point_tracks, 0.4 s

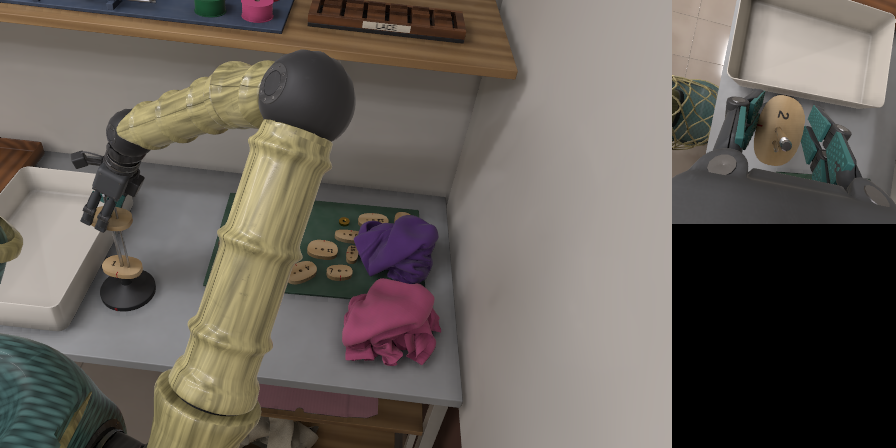R -481 -29 1183, -49 59 64, 17 -66 73, 59. Base. Camera 1058, 8 -74 -67
0: (116.5, 171.5, 1.106)
1: (92.9, 221.6, 1.154)
2: (111.0, 197.1, 1.212)
base: (0.000, 0.000, 0.000)

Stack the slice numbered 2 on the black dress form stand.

0: (142.8, 196.5, 1.138)
1: (99.8, 231.3, 1.172)
2: (116.7, 207.9, 1.227)
